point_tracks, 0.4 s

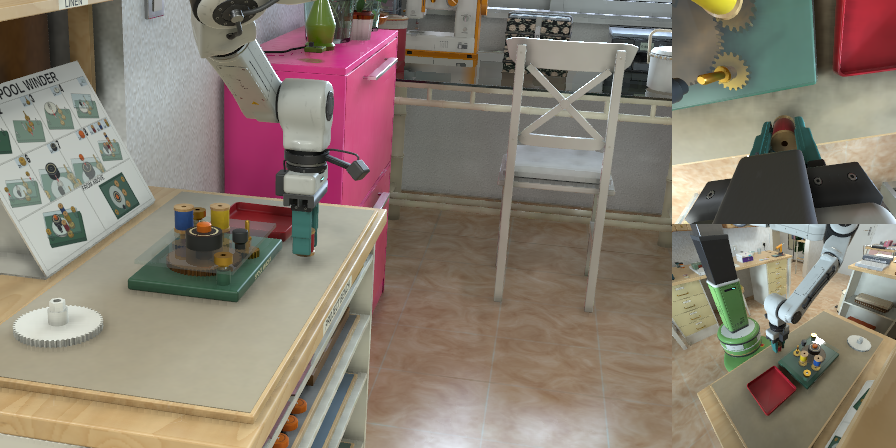R -50 30 1512, -3 95 32, 21 -30 93, 31. Base. Camera 554, 3 -95 -32
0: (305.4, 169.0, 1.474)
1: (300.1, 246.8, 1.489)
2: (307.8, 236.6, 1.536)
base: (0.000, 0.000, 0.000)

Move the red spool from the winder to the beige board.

0: (305.4, 171.3, 1.475)
1: (302.4, 245.9, 1.504)
2: (305.5, 241.8, 1.523)
